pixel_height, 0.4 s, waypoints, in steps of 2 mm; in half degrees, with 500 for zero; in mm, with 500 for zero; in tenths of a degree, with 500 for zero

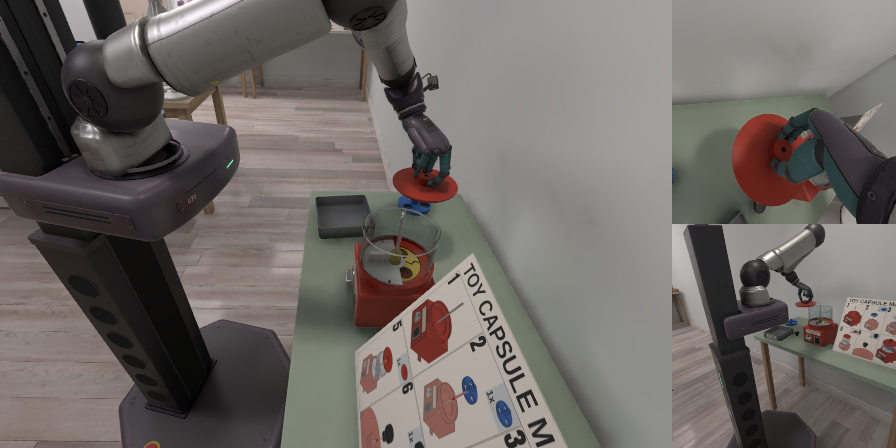R 213 357 641, 0 100 0, 65 0 -76, 26, tips 15 26 124, 24 67 125, 6 67 125, -10 43 56, -22 41 51. Base. Camera 1293, 2 61 79, 100 -3 0

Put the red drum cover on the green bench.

R419211407500503499485t502522493i498489497m500491497r500500500l501499500 B500500500
